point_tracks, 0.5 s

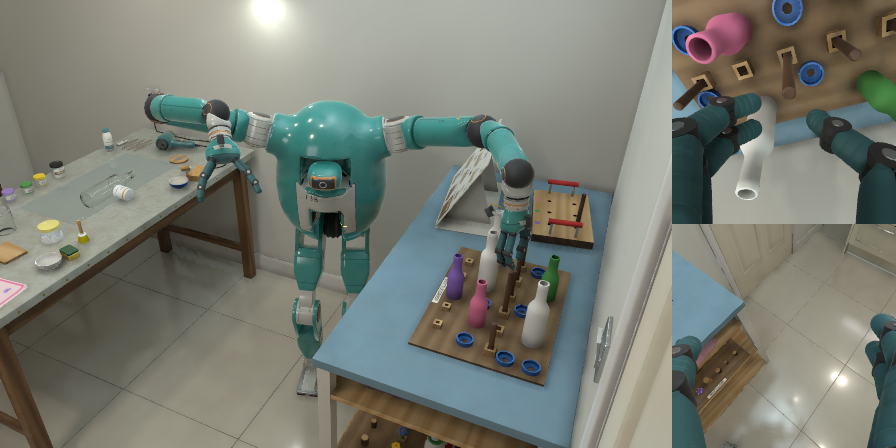R -277 -84 1485, 20 93 -30, -97 14 -21, 126, tips 0 -75 146, 12 74 147, -12 74 147. L 455 89 1468, 9 89 44, 72 -36 59, 34, tips 0 26 145, 12 -25 146, -12 -25 147. Base. Camera 1037, -1 -86 -51
0: (221.5, 149.3, 1.521)
1: (256.1, 187.2, 1.500)
2: (199.2, 194.3, 1.469)
3: (0.000, -0.075, 0.146)
4: (0.012, 0.074, 0.147)
5: (-0.012, 0.074, 0.147)
10: (514.8, 215.4, 1.416)
11: (518.4, 253.5, 1.484)
12: (507.0, 261.9, 1.452)
13: (0.000, 0.026, 0.145)
14: (0.012, -0.025, 0.146)
15: (-0.012, -0.025, 0.147)
base: (0.000, 0.000, 0.000)

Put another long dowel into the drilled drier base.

0: (221.5, 149.3, 1.521)
1: (256.1, 187.2, 1.500)
2: (199.2, 194.2, 1.469)
10: (513.3, 226.9, 1.442)
11: (517.0, 263.7, 1.510)
12: (505.7, 272.3, 1.478)
15: (-0.012, -0.026, 0.147)
